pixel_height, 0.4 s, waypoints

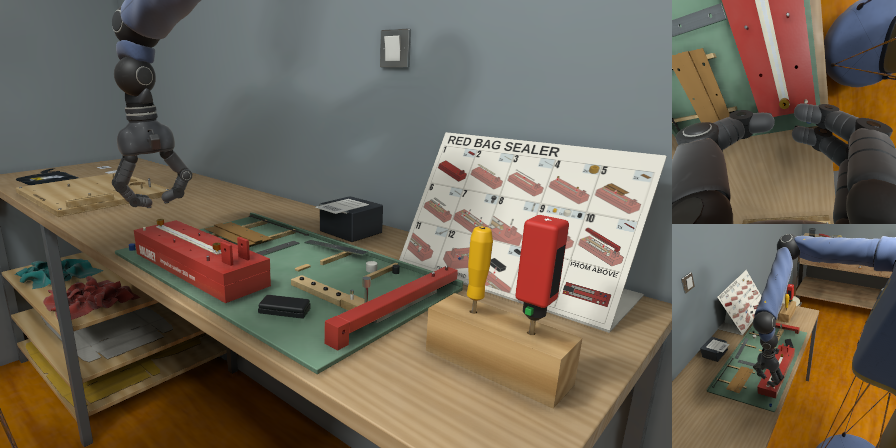R -386 284 1045, 5 100 2, -87 5 -49, 22, tips 0 -23 159, 15 21 160, -15 21 160. Camera 406, 0 30 95, 100 0 0

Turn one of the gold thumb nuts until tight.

R157202122500500500501t500499502i500502501m500502502
